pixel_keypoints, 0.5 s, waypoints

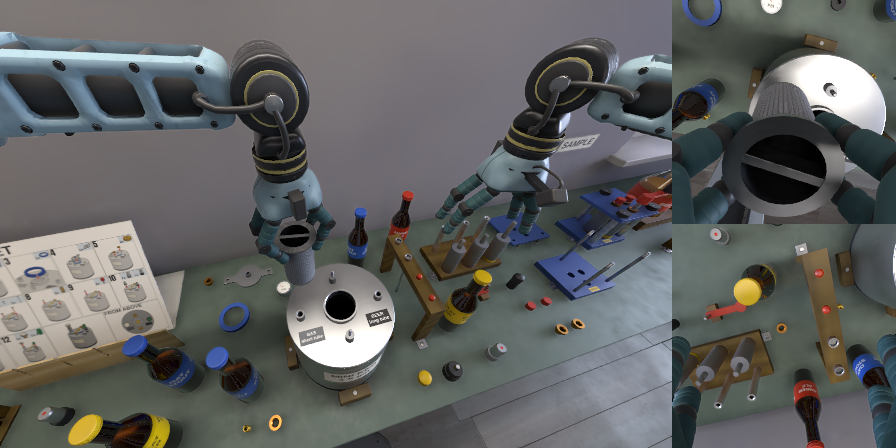R 259 -7 420, 0 71 71, -100 0 0, 112, tips 19 -66 131, 19 66 131, -19 66 131, -19 -66 131. L -64 28 379, -1 70 71, 88 -34 34, 36, tips 18 26 131, 19 -26 130, -19 -27 130, -19 27 130. Base. Head 0 45. Camera 1368, 0 -70 -71

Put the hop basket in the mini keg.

R681401500681493500607492500i500500500m500500500r500500500 L507497551515564537495583544t500492498i501513497m501513497r501489497 B500500500
